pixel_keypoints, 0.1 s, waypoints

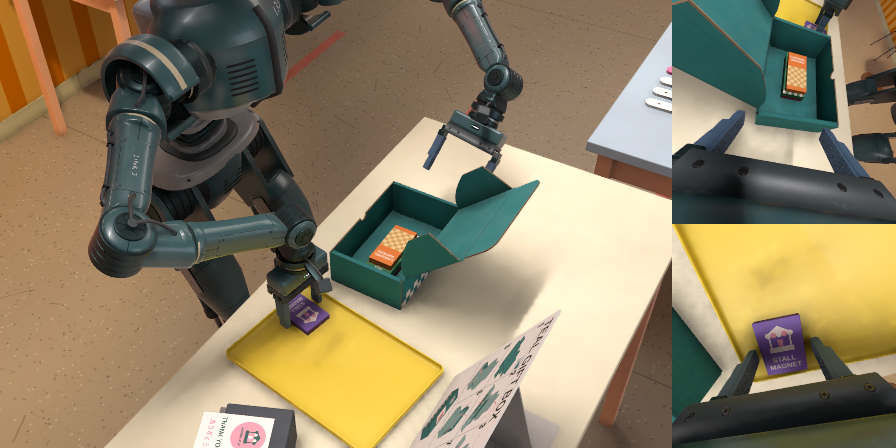R -65 156 1543, 3 73 68, -67 52 -53, 73. L 233 -94 1661, -46 88 15, -79 -48 39, 104. Base. Camera 1179, -3 -74 -68

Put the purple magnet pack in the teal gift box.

R460559503481606502447649502 L643348500589407499641450500 B500500500
